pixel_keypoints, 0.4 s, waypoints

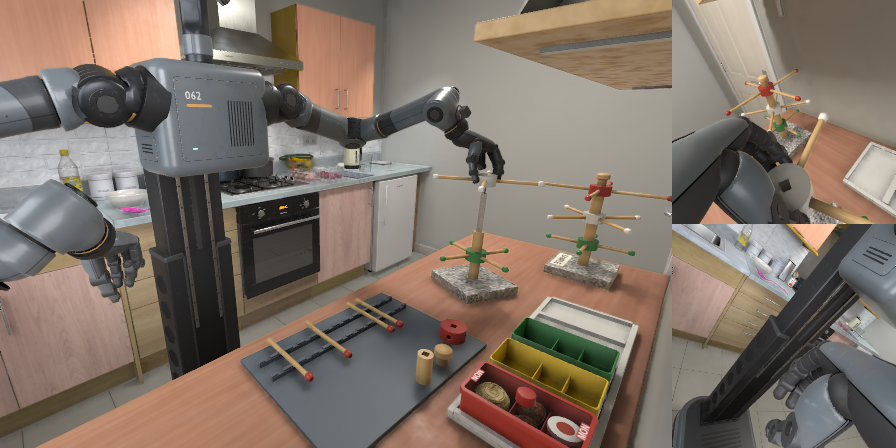R -386 111 602, -3 88 47, -17 -47 86, 22, tips 17 27 123, 25 66 125, 6 66 124, -13 40 66. L 405 -127 912, 14 99 -2, -94 12 -31, 47, tips 17 -11 124, 26 -75 125, 6 -74 125, -14 -43 56. Base. Camera 474, 0 -95 -30

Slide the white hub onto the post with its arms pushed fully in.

R263503501277604497288579504t500500500i500501500m500499500r500500500 L641371504641437507656435502t501484499i501507499m499508498r500500500 B500500500
